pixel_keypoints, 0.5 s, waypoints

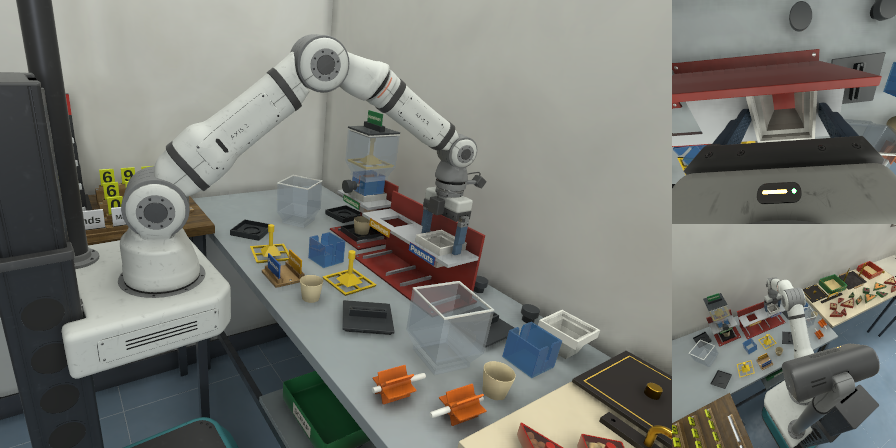R 255 40 1102, -7 92 38, 52 36 -77, 98. Base. Camera 585, 7 -92 -38

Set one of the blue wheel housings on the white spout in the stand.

R608429492584488492619514494
